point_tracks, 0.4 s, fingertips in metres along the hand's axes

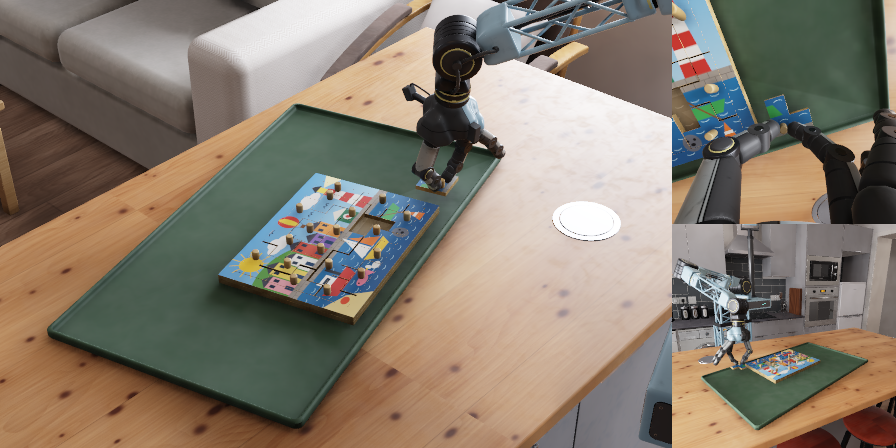R 190 -86 2006, -3 72 70, 73 -46 50, 9, tips 0 -18 176, 30 117 163, 0 14 178, -30 119 161. Base. Camera 1160, -3 -81 -58
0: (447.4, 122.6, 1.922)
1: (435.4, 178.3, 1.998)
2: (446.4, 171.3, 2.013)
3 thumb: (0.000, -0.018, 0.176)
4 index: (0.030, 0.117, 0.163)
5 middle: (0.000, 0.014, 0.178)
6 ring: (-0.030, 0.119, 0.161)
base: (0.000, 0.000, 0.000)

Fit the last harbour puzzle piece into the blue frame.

0: (434.7, 116.8, 1.904)
1: (427.6, 171.2, 1.985)
2: (437.8, 168.1, 1.990)
3 thumb: (0.000, -0.016, 0.175)
4 index: (0.030, 0.116, 0.164)
5 middle: (0.000, 0.012, 0.177)
6 ring: (-0.030, 0.119, 0.162)
